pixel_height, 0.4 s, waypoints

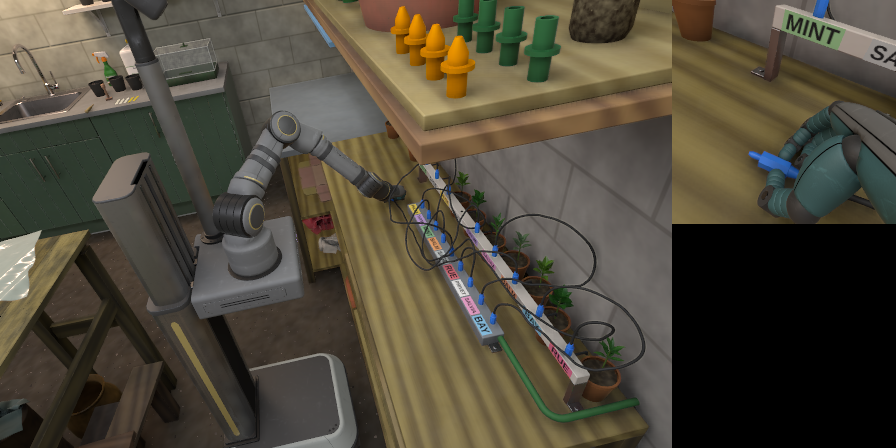R 94 814 1187, -11 85 51, 97 0 22, 4, tips 15 26 90, 15 48 92, 6 37 62. Base. Camera 814, -8 60 80, 99 13 0

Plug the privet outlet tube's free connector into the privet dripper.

R391192035493495493496t503521488i504482487m500500495 B500500500
